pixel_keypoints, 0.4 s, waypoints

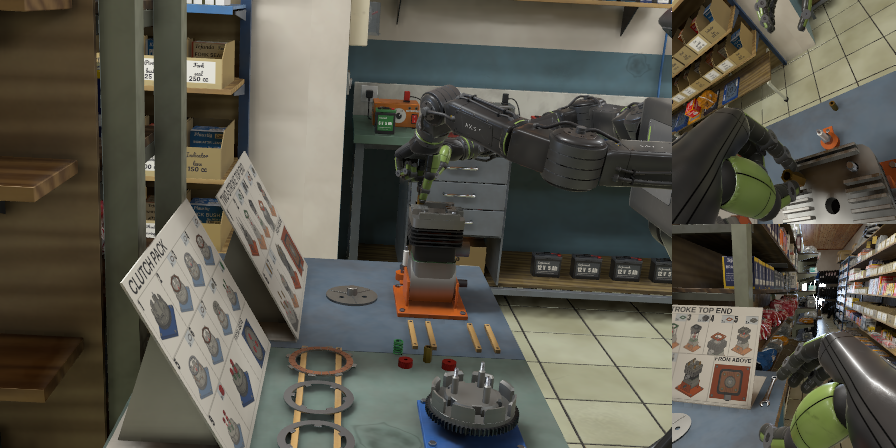R 196 -125 1948, -52 74 -43, -83 -56 3, 47, tips 15 16 124, 21 78 126, 4 78 126, -13 78 122, -28 80 109. L 174 -60 1670, -5 96 26, 26 27 -93, 0, tips 14 -36 124, 20 -57 125, 7 -44 65, -10 -41 57, -22 -41 52. Base. Camera 611, 5 -96 -27

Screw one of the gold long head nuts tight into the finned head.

R604367500594433500568407500t500500500i500500500m500500500r500500500l500500500 L588367500583457499584452503t499502500i500498500m500500500r500500500l501500499 B500500500
